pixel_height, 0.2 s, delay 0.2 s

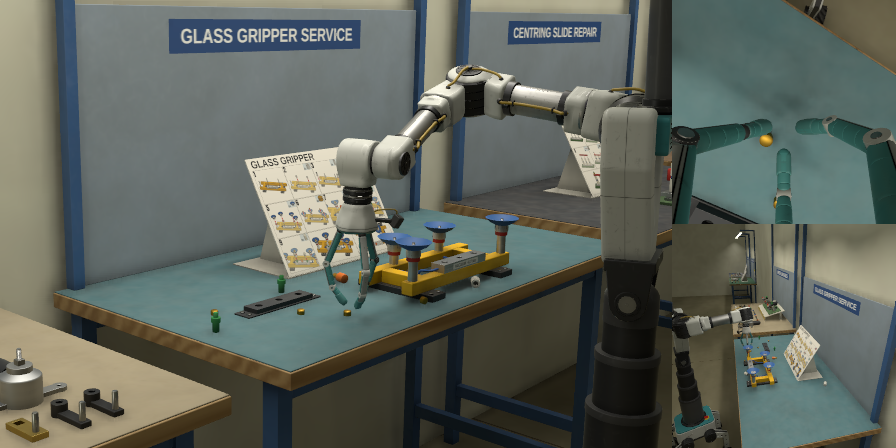R 47 578 1945, -1 100 0, -66 -1 -76, 28, tips 0 -21 200, 17 10 200, -17 10 200. Base. Camera 618, 0 21 98, 100 -2 0

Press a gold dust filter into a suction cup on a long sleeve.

R346297038500500499499t500500500i500500500m500500500 B500500500
